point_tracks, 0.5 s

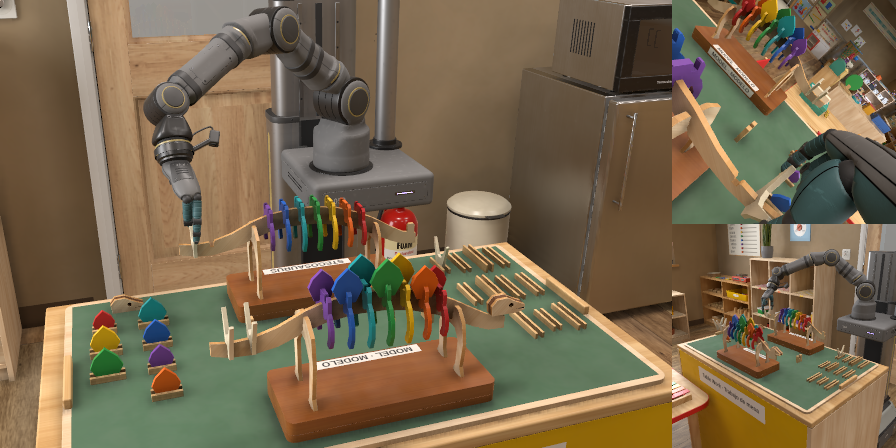R -241 8 1222, 1 91 41, 32 38 -87, 36, tips 12 6 105, 13 73 106, 5 37 56. Base. Camera 653, 0 -92 -39
0: (185.6, 160.3, 1.173)
1: (189.5, 221.6, 1.246)
2: (194.6, 234.5, 1.197)
3: (0.012, 0.006, 0.105)
4: (0.013, 0.073, 0.106)
5: (0.005, 0.037, 0.056)
base: (0.000, 0.000, 0.000)

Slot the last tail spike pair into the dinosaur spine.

0: (184.6, 146.3, 1.163)
1: (188.2, 208.0, 1.240)
2: (194.2, 222.5, 1.184)
3: (0.012, 0.000, 0.105)
4: (0.013, 0.079, 0.106)
5: (0.005, 0.036, 0.062)
